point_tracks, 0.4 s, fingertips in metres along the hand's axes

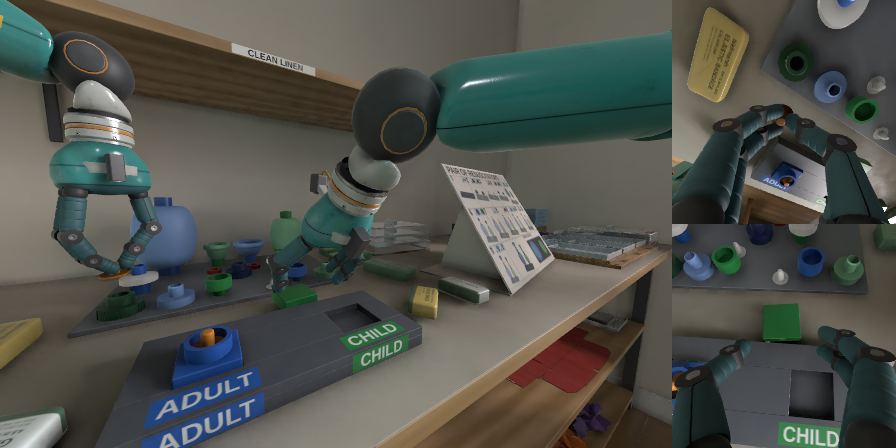R -38 77 329, -37 71 60, 81 -6 58, 74, tips 0 -46 146, 12 45 147, -12 45 147. L -292 47 297, 0 99 11, 51 -10 85, 0, tips 0 9 145, 12 -8 146, -12 -8 147. Base. Camera 183, 0 -99 -11
0: (340.8, 216.5, 0.257)
1: (278.4, 282.6, 0.302)
2: (335.1, 269.8, 0.356)
3 thumb: (0.000, -0.046, 0.146)
4 index: (0.012, 0.045, 0.147)
5 middle: (-0.012, 0.045, 0.147)
10: (104.6, 166.4, 0.284)
11: (124.7, 257.0, 0.306)
12: (104.3, 260.5, 0.289)
13 thumb: (0.000, 0.009, 0.145)
14 index: (0.012, -0.008, 0.146)
15 middle: (-0.012, -0.008, 0.147)
base: (0.000, 0.000, 0.000)

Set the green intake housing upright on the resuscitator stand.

0: (322.0, 243.8, 0.288)
1: (268.3, 299.6, 0.334)
2: (322.0, 285.4, 0.388)
10: (104.6, 166.5, 0.284)
11: (124.8, 257.1, 0.306)
12: (104.4, 260.6, 0.289)
13 thumb: (0.000, 0.005, 0.143)
14 index: (0.012, -0.005, 0.145)
15 middle: (-0.012, -0.004, 0.145)
